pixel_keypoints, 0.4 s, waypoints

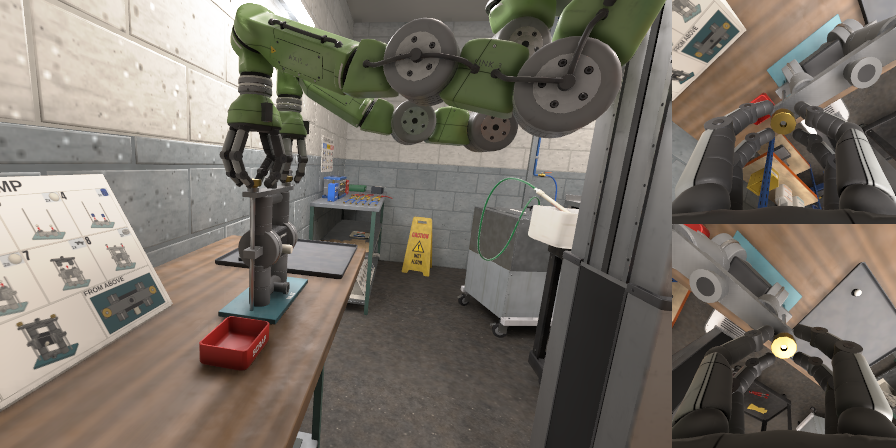R -120 -116 820, -6 98 18, -55 -18 82, 21, tips 18 -18 147, 18 19 147, -18 19 147, -18 -19 147. L -154 -83 636, -6 98 18, 73 -8 67, 22, tips 18 19 147, 18 -20 147, -18 -19 147, -18 19 147. Base. Camera 318, 6 -98 -18

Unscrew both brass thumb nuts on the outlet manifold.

R451351499453428506447427494t500506500i500494500m500495500r500505500 L418333499423433493410432506t500493500i500506500m500505500r500495500 B500500500
